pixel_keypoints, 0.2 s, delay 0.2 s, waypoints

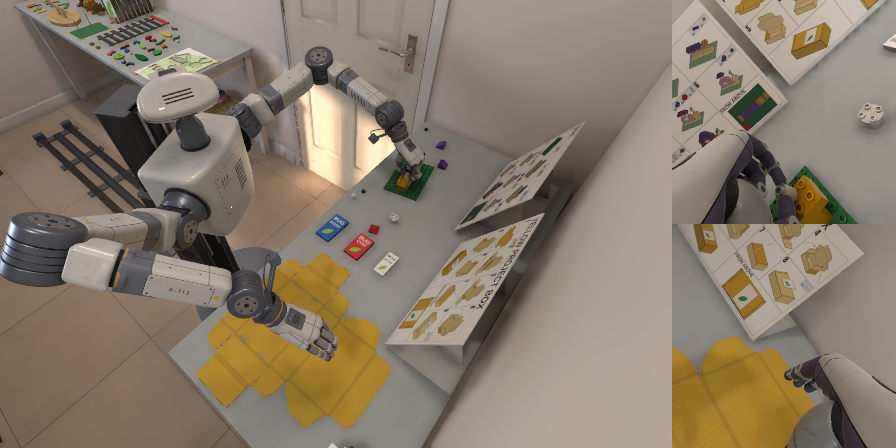R -64 260 819, 2 62 78, 97 17 -16, 96, tips 15 -12 123, 21 106 124, 4 106 125, -13 107 122, -28 104 102. L 247 -164 1226, 6 64 77, -72 -51 48, 4, tips 18 -33 106, 18 -59 108, 6 -45 63, -10 -42 56, -22 -42 51. Base. Camera 930, -2 -63 -78

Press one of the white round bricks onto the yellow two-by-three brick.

R467633499 L573388503568428500572430504t500497499i501506497m500501500r500499500l501501501 B500500500
